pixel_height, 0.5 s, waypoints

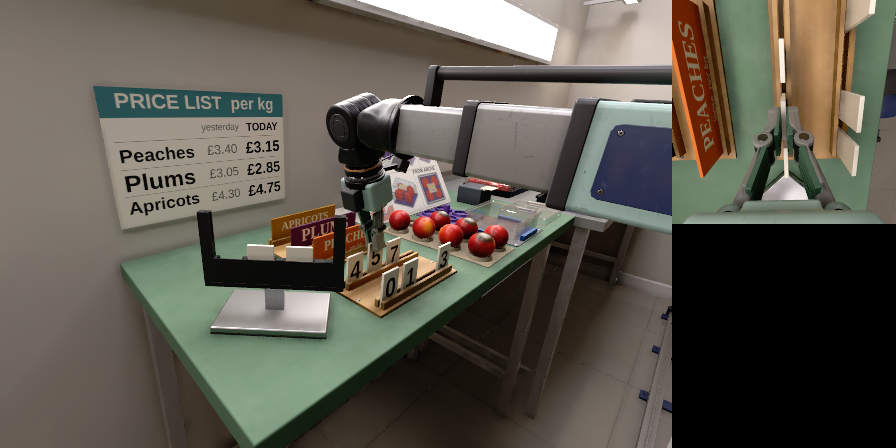R 80 242 592, 21 96 19, 68 0 -73, 4. Base. Camera 321, 1 33 94, 100 -3 0

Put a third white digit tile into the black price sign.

R362190180499465500496 B500500500
